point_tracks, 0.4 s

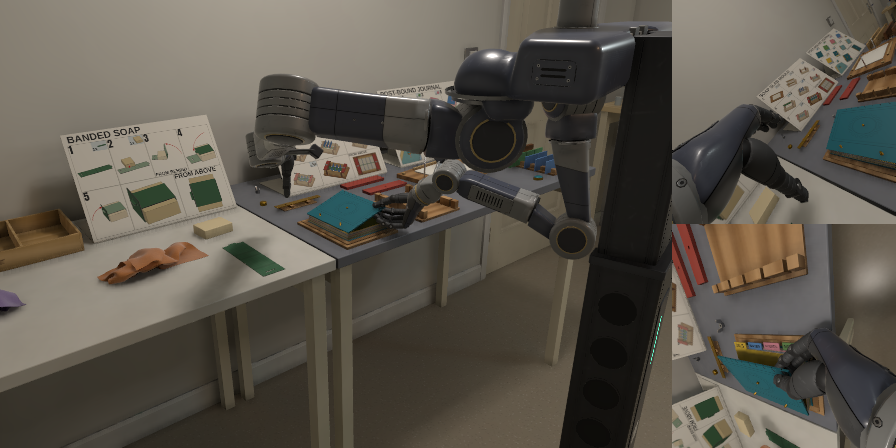R 113 -43 1465, -92 0 38, 28 69 66, 0, tips 15 39 124, 22 54 125, 4 51 125, -12 50 121, -28 50 109. L -114 -122 1344, 6 59 81, -5 81 -59, 96, tips 15 12 123, 21 -106 124, 4 -106 125, -13 -107 122, -28 -104 102. Base. Camera 583, -2 -93 -38
0: (421.9, 206.1, 1.419)
1: (376.6, 204.1, 1.458)
2: (378.3, 209.5, 1.471)
3: (0.015, 0.039, 0.124)
4: (0.022, 0.054, 0.125)
5: (0.004, 0.051, 0.125)
6: (-0.012, 0.050, 0.121)
7: (-0.028, 0.050, 0.109)
10: (281.7, 137.8, 1.247)
11: (285.9, 191.4, 1.310)
12: (290.5, 155.4, 1.378)
13: (0.015, 0.012, 0.123)
14: (0.021, -0.106, 0.124)
15: (0.004, -0.106, 0.125)
16: (-0.013, -0.107, 0.122)
17: (-0.028, -0.104, 0.102)
base: (0.000, 0.000, 0.000)

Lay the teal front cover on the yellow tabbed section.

0: (421.8, 206.1, 1.421)
1: (376.6, 204.1, 1.460)
2: (378.3, 209.4, 1.473)
3: (0.014, 0.060, 0.115)
4: (0.020, 0.043, 0.120)
5: (0.005, 0.045, 0.122)
6: (-0.012, 0.048, 0.120)
10: (281.8, 137.8, 1.247)
11: (285.9, 191.3, 1.310)
12: (290.6, 155.4, 1.378)
